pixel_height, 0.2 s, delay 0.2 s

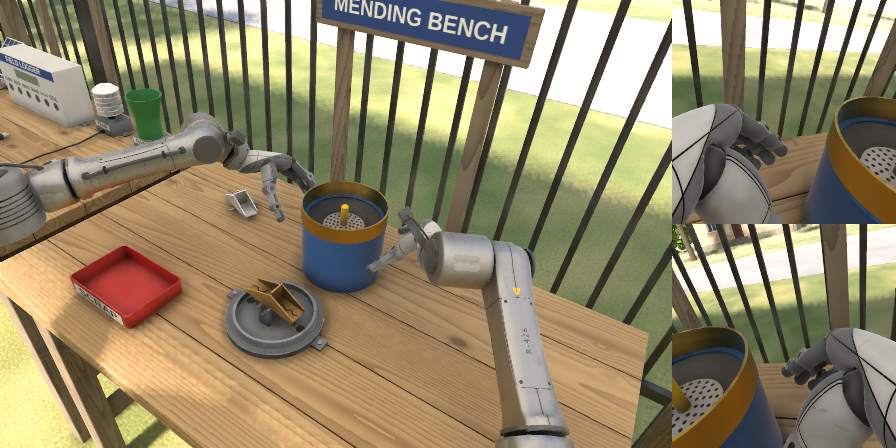R 127 546 672, -58 69 44, 61 1 79, 104, tips 9 -10 133, 25 111 135, 6 113 135, -11 113 131. L -52 544 806, 52 75 -41, -61 -1 -79, 92, tips 10 2 134, 25 -106 136, 6 -107 136, -11 -108 131. Base. Camera 640, 3 59 80, 100 -5 0

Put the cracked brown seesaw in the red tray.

R388247094500500500500t500500500i500502499m500500500r500500500 L272212108513498517471t503487500i500516500m500515500r500514500 B500500500
